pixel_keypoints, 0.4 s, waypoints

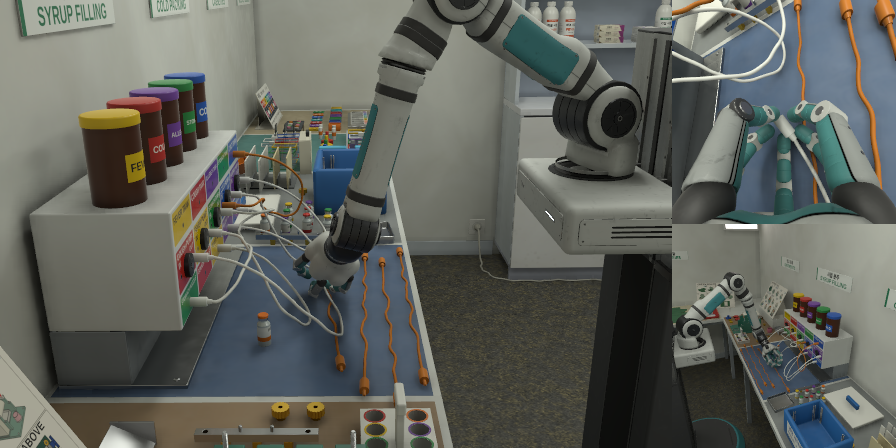R -34 103 1349, -27 38 89, 24 92 -32, 26, tips 0 -22 146, 19 -6 145, 13 17 145, -11 16 145, -19 -6 145. Base. Camera 1375, -2 -94 -33

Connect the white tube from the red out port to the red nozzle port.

R503572489482559490484588499t500501500i501500500m499499500r500500499l500500500 B501500500
